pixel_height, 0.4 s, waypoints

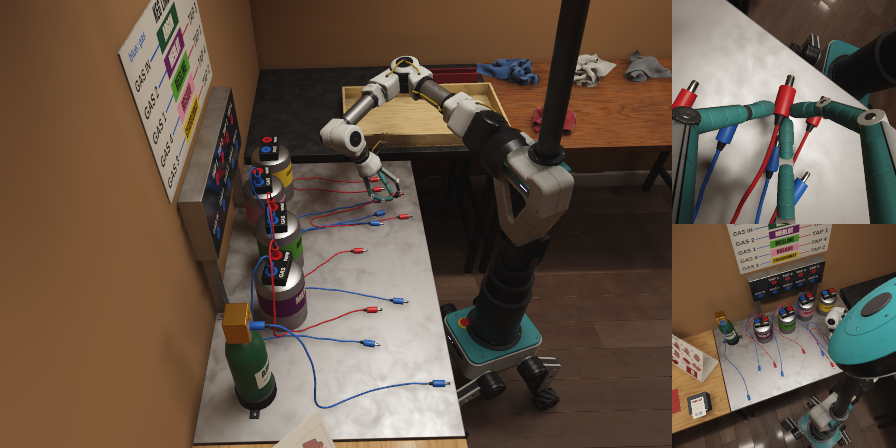R 164 1119 1255, 51 86 6, 12 0 -99, 11, tips 0 -17 199, 10 6 198, -5 5 197. Base. Camera 1181, -2 70 71, 100 2 0

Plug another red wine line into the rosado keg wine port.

R365168166485449537489t500521493i480488491m515489493 B500500500
